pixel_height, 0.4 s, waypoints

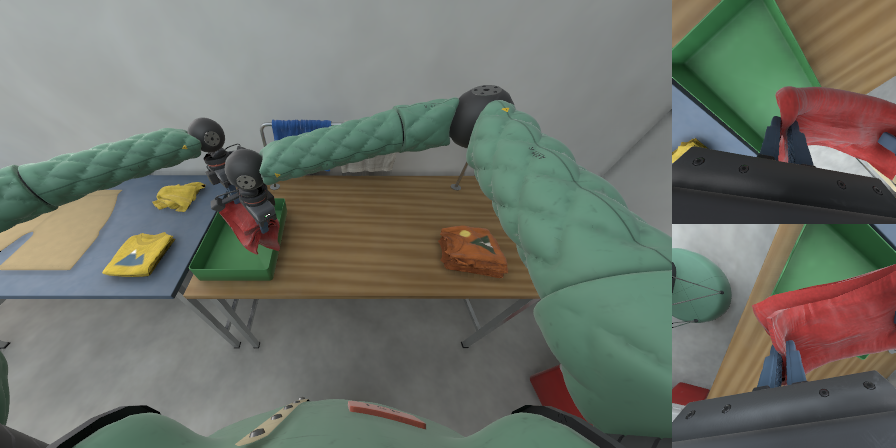R -212 483 445, -8 99 9, -66 -12 74, 8. L -332 484 573, 8 99 -9, 66 -12 -74, 12. Base. Head 0 46. Camera 730, 0 73 69, 100 0 0

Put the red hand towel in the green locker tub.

R259222243500470500497 L221202241501469501497 B500500500
